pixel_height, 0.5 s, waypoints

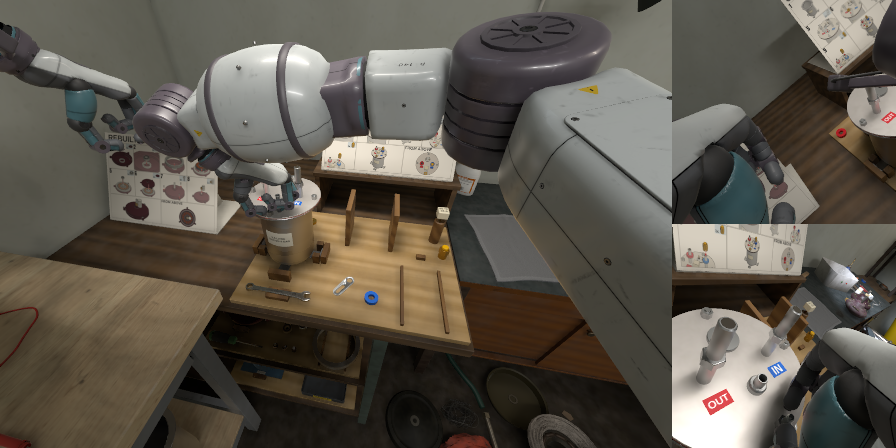R -145 350 457, 0 100 1, 96 0 29, 7, tips 24 39 133, 26 78 135, 9 54 93. L -410 205 488, -1 100 0, -38 0 -93, 11, tips 24 -36 133, 26 -80 135, 9 -54 93. Base. Head 11 40. Camera 577, 0 64 77, 100 0 0

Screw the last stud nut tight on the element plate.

R271213226499508500499t500501500i500499500m500500500 L130146371501501499499t500500500i500500500m500500500 B500500500 E496500
